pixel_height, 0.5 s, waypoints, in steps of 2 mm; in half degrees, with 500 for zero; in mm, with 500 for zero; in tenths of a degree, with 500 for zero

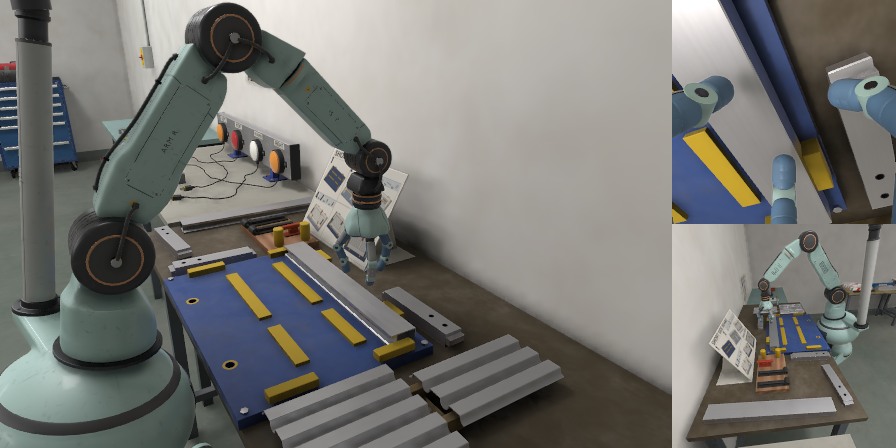R 57 489 966, 0 100 0, 92 0 -38, 67, tips 0 -44 146, 35 20 146, -35 20 146. Base. Camera 1347, -1 37 93, 100 1 0

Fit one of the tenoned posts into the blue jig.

R379275428499574500510t500497500i506503501m495503501 B500500500
